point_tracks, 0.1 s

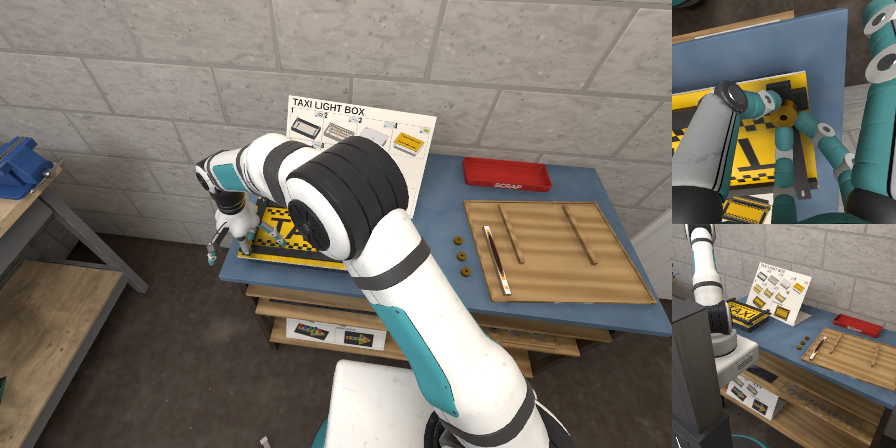R -232 48 848, 0 60 80, -30 -76 57, 20, tips 0 -18 146, 90 -29 144, 10 15 146, -11 15 145, -89 -29 145. Base. Head 8 53. Camera 796, 0 -60 -80
0: (234.6, 212.7, 0.752)
1: (247.0, 247.8, 0.837)
2: (244.7, 235.6, 0.860)
3: (0.000, -0.018, 0.146)
4: (0.090, -0.029, 0.144)
5: (0.010, 0.015, 0.146)
6: (-0.011, 0.015, 0.145)
7: (-0.089, -0.029, 0.145)
base: (0.000, 0.000, 0.000)
head: (0.140, 0.926)

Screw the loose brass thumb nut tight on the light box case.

0: (234.6, 212.4, 0.752)
1: (244.3, 245.4, 0.840)
2: (247.3, 237.4, 0.855)
3: (0.000, -0.006, 0.138)
4: (0.089, -0.029, 0.145)
5: (0.003, 0.005, 0.139)
6: (-0.005, 0.004, 0.139)
head: (0.138, 0.926)
